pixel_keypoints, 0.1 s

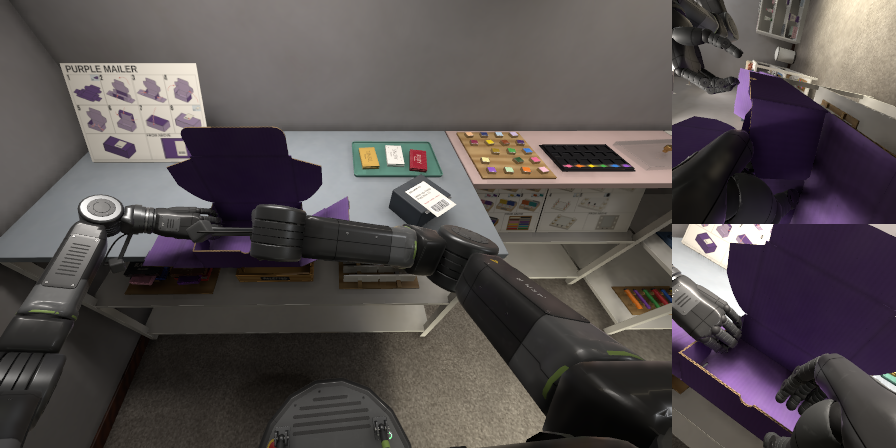R -162 46 544, -27 60 75, -17 -80 58, 32, tips 15 23 124, 21 70 125, 3 71 126, -13 71 122, -27 73 110. L -329 20 678, 27 6 96, -96 -9 27, 0, tips 18 -43 123, 24 -55 126, 4 -54 125, -12 -54 121, -29 -54 110. Base. Head -5 47. Camera 1340, 1 -63 -77

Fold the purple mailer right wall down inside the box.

R437492470434553494431516488t500498500i500501500m501501500r500501500l500501500 L341514521375515518381516519t501475487i496518492m500507497r500502499l502503498 B500500500
